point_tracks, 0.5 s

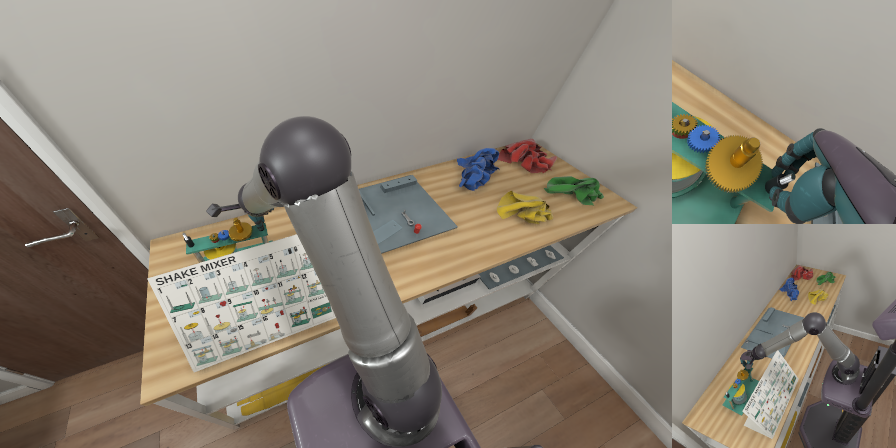R -234 -3 842, -2 65 76, -31 -73 62, 10, tips 16 33 124, 24 57 125, 7 58 125, -10 43 56, -22 42 51. Base. Camera 833, 0 -66 -75
0: (250.4, 193.4, 0.751)
1: (259.5, 225.4, 0.833)
2: (258.2, 218.5, 0.851)
3: (0.016, 0.033, 0.124)
4: (0.024, 0.057, 0.125)
5: (0.007, 0.058, 0.125)
6: (-0.010, 0.043, 0.056)
7: (-0.022, 0.042, 0.051)
base: (0.000, 0.000, 0.000)

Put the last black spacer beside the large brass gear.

0: (249.2, 189.9, 0.741)
1: (258.8, 224.1, 0.820)
2: (257.0, 214.4, 0.845)
3: (0.016, 0.027, 0.124)
4: (0.024, 0.063, 0.126)
5: (0.007, 0.064, 0.126)
7: (-0.021, 0.041, 0.051)
